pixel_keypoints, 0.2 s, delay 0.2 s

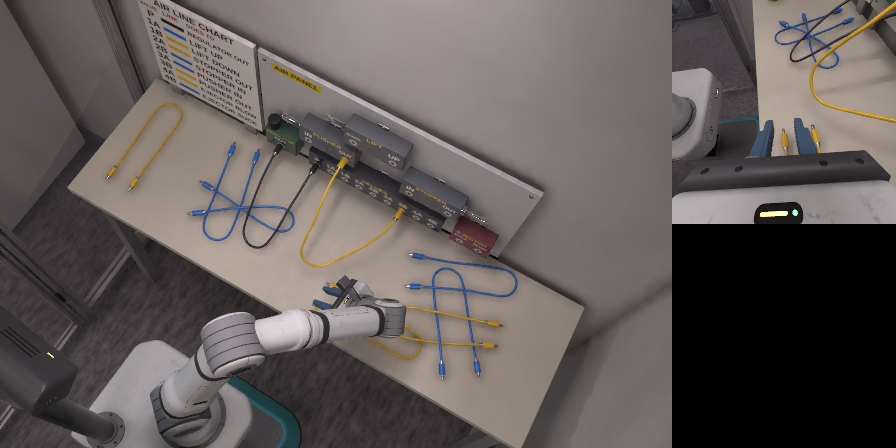R -29 171 1641, -62 -11 78, 57 -75 34, 28. Base. Camera 2536, 4 -39 -92

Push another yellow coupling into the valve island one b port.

R520634522482632520493608520 B500500500
